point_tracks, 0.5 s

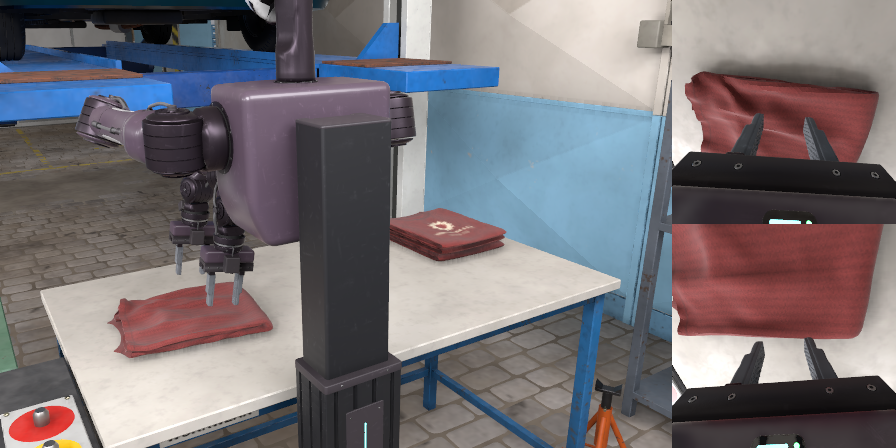R -254 169 1412, -14 96 23, 89 2 46, 49. L -368 114 1589, -13 96 24, 89 1 46, 49. Base. Camera 681, 0 -95 -30
0: (227.1, 247.4, 1.384)
1: (206.9, 299.0, 1.396)
2: (236.5, 297.8, 1.427)
10: (193.4, 222.3, 1.561)
11: (203.0, 267.7, 1.605)
12: (175.9, 268.3, 1.573)
base: (0.000, 0.000, 0.000)

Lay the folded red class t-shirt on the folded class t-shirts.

0: (231.0, 246.4, 1.389)
1: (210.4, 297.7, 1.400)
2: (239.8, 296.8, 1.432)
10: (197.4, 221.5, 1.566)
11: (206.3, 267.0, 1.609)
12: (179.4, 267.2, 1.577)
base: (0.000, -0.111, -0.006)
